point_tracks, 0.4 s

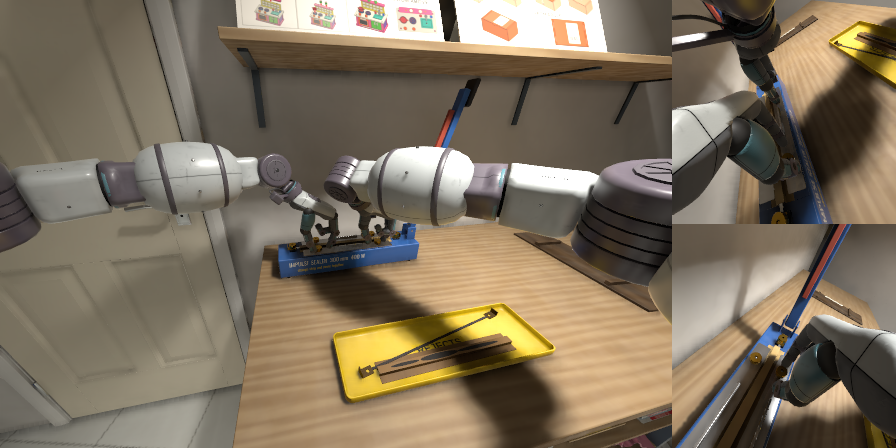R 122 44 698, -2 80 59, 96 -16 25, 14, tips 23 37 153, 23 88 156, 9 55 92. L -42 59 671, 2 90 44, -95 15 -27, 17, tips 28 -30 154, 23 -80 155, 9 -54 92. Base. Head 14 26. Camera 443, 0 -90 -44
0: (379.5, 204.4, 0.627)
1: (369.2, 238.2, 0.694)
2: (379.2, 236.3, 0.702)
3: (0.023, 0.037, 0.153)
4: (0.023, 0.088, 0.156)
5: (0.009, 0.055, 0.092)
10: (318.9, 205.5, 0.619)
11: (315.0, 243.9, 0.666)
12: (326.9, 241.8, 0.676)
13: (0.028, -0.030, 0.154)
14: (0.023, -0.080, 0.155)
15: (0.009, -0.054, 0.092)
base: (0.000, 0.000, 0.000)
head: (0.243, 0.453)

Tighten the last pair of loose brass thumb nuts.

0: (385.4, 206.0, 0.613)
1: (374.9, 240.3, 0.680)
2: (383.6, 238.7, 0.688)
3: (0.022, 0.036, 0.154)
4: (0.023, 0.076, 0.154)
10: (314.4, 206.3, 0.616)
11: (312.5, 244.4, 0.666)
12: (321.3, 242.8, 0.673)
13: (0.016, -0.041, 0.152)
